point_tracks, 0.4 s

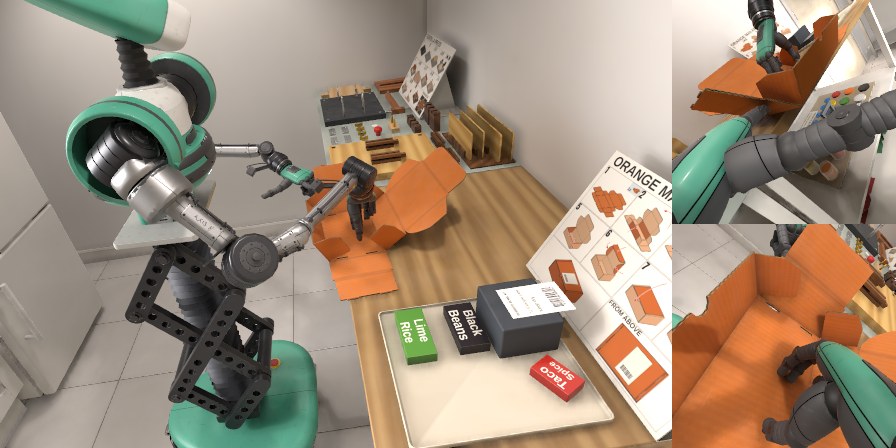R 60 17 1163, 13 90 41, -4 -41 91, 52, tips 15 13 124, 24 80 125, 6 80 125, -10 40 66, -21 39 60. L -85 -62 1382, 40 87 28, -66 7 74, 75, tips 122 -1 31, 25 -142 99, 5 -40 64, -10 -38 59, -24 -37 54. Base. Camera 1549, -12 -83 -54
0: (352.3, 187.1, 1.114)
1: (358.5, 235.0, 1.130)
2: (356.2, 223.7, 1.195)
3: (0.015, 0.013, 0.124)
4: (0.024, 0.080, 0.125)
5: (0.006, 0.080, 0.125)
6: (-0.010, 0.040, 0.066)
7: (-0.021, 0.039, 0.060)
10: (292.2, 169.1, 1.349)
11: (299.3, 204.8, 1.418)
12: (317.9, 201.8, 1.347)
13: (0.122, -0.001, 0.031)
14: (0.025, -0.142, 0.099)
15: (0.005, -0.040, 0.064)
16: (-0.010, -0.038, 0.059)
17: (-0.024, -0.037, 0.054)
base: (0.000, 0.000, 0.000)

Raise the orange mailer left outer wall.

0: (352.5, 190.5, 1.119)
1: (358.7, 238.7, 1.130)
2: (356.3, 227.2, 1.200)
4: (0.025, 0.087, 0.125)
5: (0.006, 0.081, 0.125)
6: (-0.010, 0.040, 0.067)
10: (297.3, 162.5, 1.312)
11: (300.3, 197.9, 1.392)
12: (318.9, 199.8, 1.317)
14: (0.031, -0.149, 0.090)
16: (-0.010, -0.037, 0.059)
17: (-0.024, -0.036, 0.055)
